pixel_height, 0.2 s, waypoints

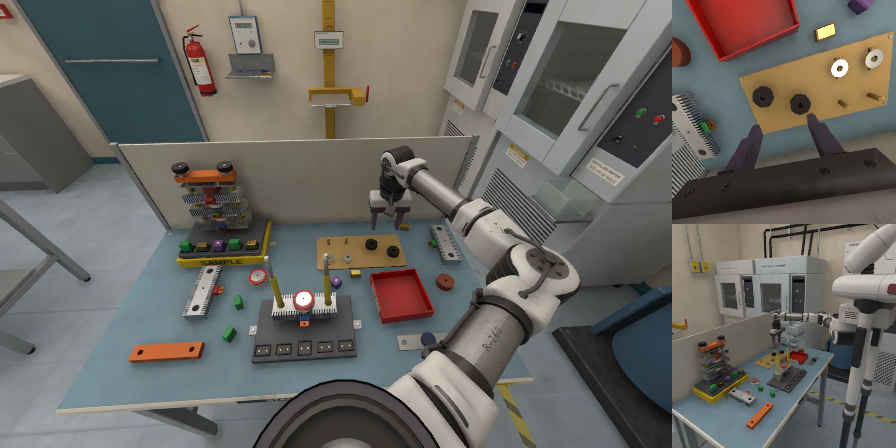R 153 529 549, 0 100 2, -100 0 -2, 62. Base. Camera 645, 0 69 72, 100 0 0

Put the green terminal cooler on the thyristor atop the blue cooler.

R384225117500500500500 B507468500
